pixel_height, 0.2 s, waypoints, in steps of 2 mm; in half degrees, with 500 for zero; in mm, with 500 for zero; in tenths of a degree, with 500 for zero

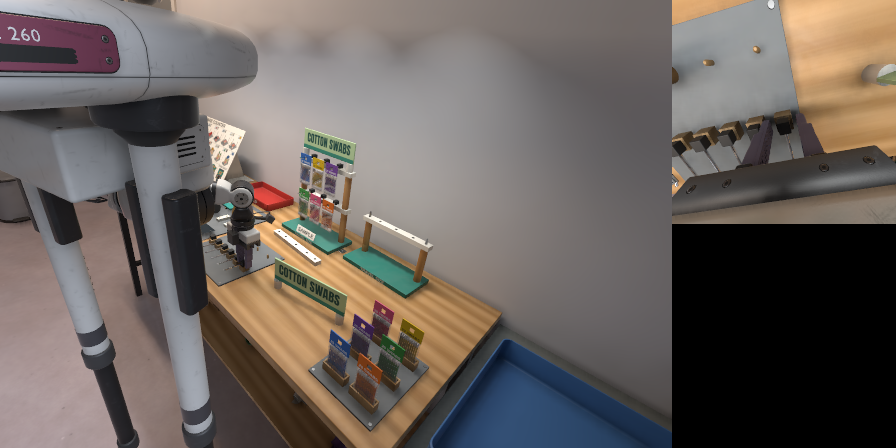R -228 587 855, 1 100 -1, 71 -1 -70, 34. Base. Camera 1404, 4 45 89, 100 -10 0

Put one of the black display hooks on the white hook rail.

R244260409501501501466 B500500500
